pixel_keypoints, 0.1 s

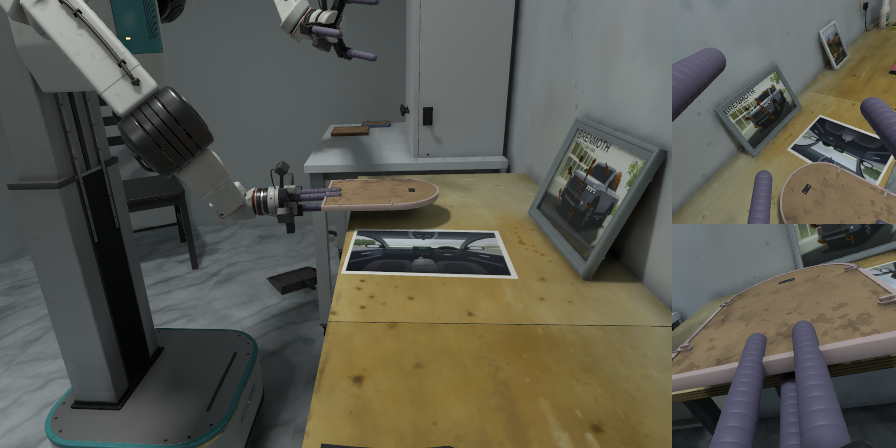R 3 -60 1064, 100 -5 -4, -5 -15 -99, 24. L 56 -415 999, 61 39 -69, -80 30 -53, 116. Camera 376, -5 -93 -36

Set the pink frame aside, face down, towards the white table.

R454453546503451541502446552 L492204500500216500548208500
